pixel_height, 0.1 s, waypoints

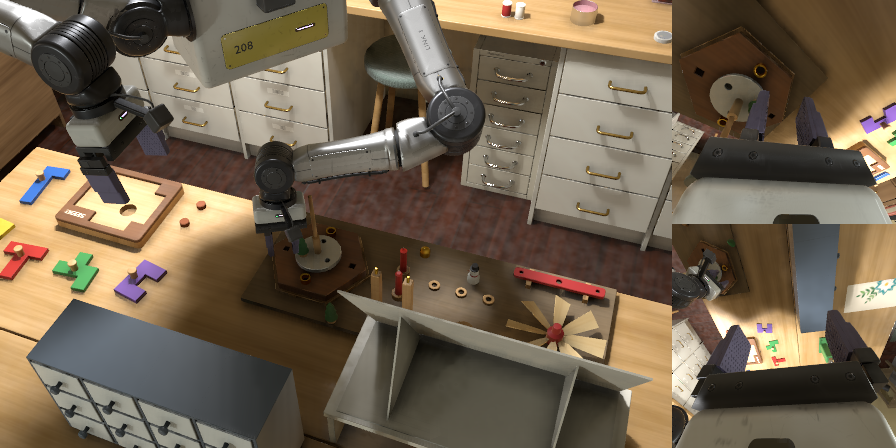R -304 624 722, 19 98 -10, -34 -3 -94, 94. L -158 1012 935, -2 98 -18, -99 -5 -15, 36. Base. Camera 1149, -4 72 70, 100 5 0

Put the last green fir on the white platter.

L306264125492541500500 B500500500
